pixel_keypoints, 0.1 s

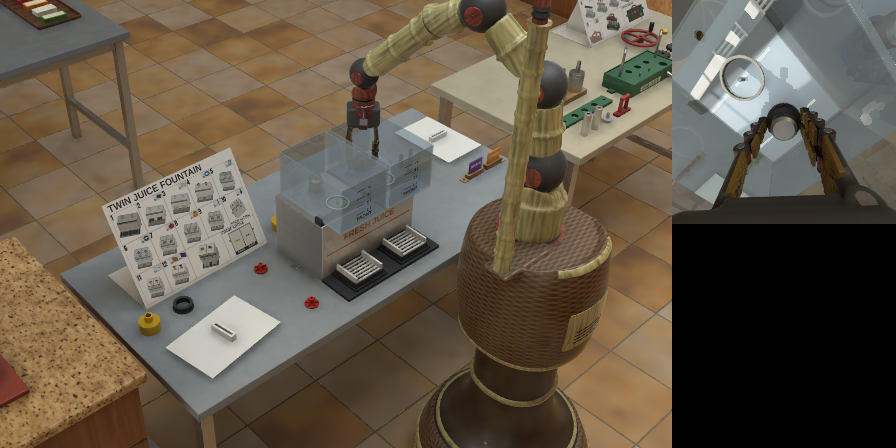R 75 -187 2532, -1 79 61, -100 0 -2, 53. Base. Camera 1616, 1 -79 -61

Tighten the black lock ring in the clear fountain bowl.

R526349500539402500509402500 B500500500
